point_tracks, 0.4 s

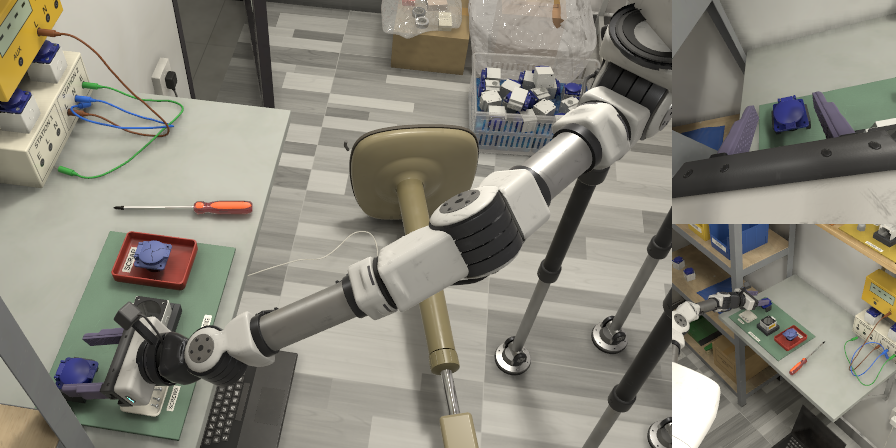R -353 196 1091, -90 12 42, 17 -79 59, 69. Base. Camera 1066, 0 -61 -79
0: (151.1, 359.1, 1.041)
1: (71.0, 392.4, 1.065)
2: (93.8, 335.6, 1.118)
base: (0.000, 0.000, 0.000)

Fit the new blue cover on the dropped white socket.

0: (150.4, 360.4, 1.042)
1: (70.3, 394.0, 1.066)
2: (93.0, 337.1, 1.119)
